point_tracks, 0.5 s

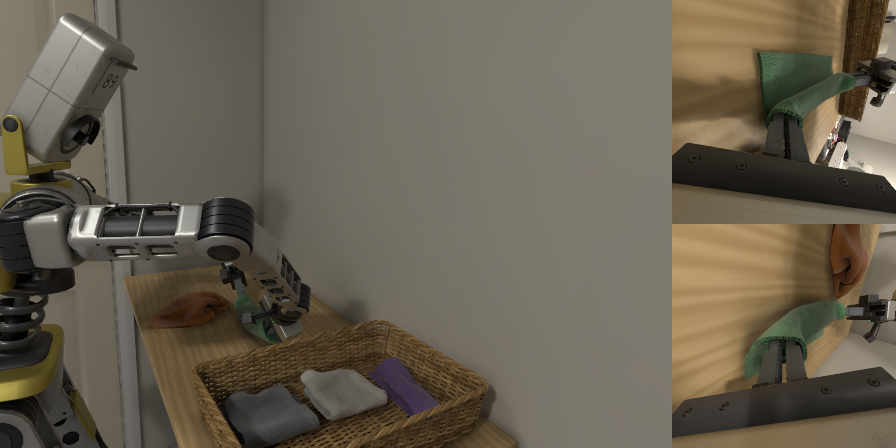R -161 256 1098, -37 48 80, -50 -82 26, 7. L -273 221 1314, 35 73 -59, 1 -63 -78, 4. Base. Camera 532, 4 -98 -21
0: (282.6, 311.8, 1.002)
1: (271.8, 332.3, 1.094)
2: (266.7, 322.6, 1.102)
10: (233.2, 265.9, 1.384)
11: (241.3, 296.1, 1.305)
12: (242.5, 300.2, 1.324)
base: (0.000, 0.000, 0.000)

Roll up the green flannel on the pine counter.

0: (285.2, 299.9, 0.992)
1: (278.7, 330.9, 1.073)
2: (266.0, 314.8, 1.086)
10: (232.9, 265.5, 1.387)
11: (241.1, 296.0, 1.309)
12: (242.2, 299.7, 1.326)
